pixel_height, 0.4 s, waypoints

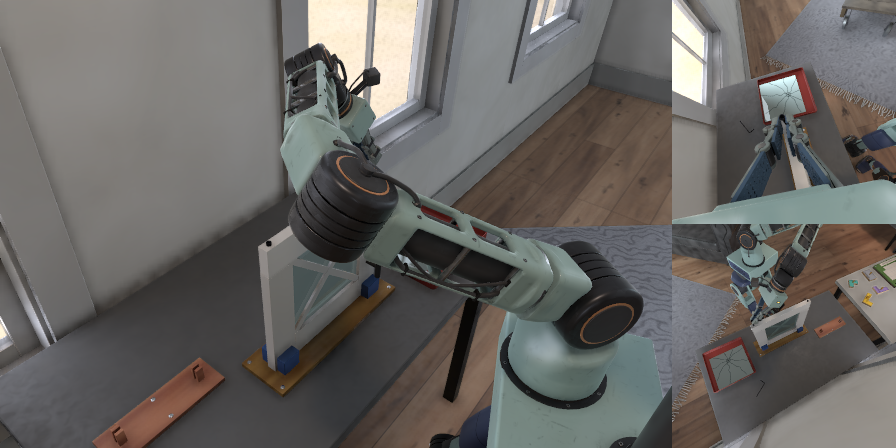R 80 543 940, 39 79 47, 77 0 -64, 9. Base. Camera 934, 1 61 79, 100 -2 0

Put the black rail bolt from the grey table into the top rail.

R369160372485500514491 B500500500
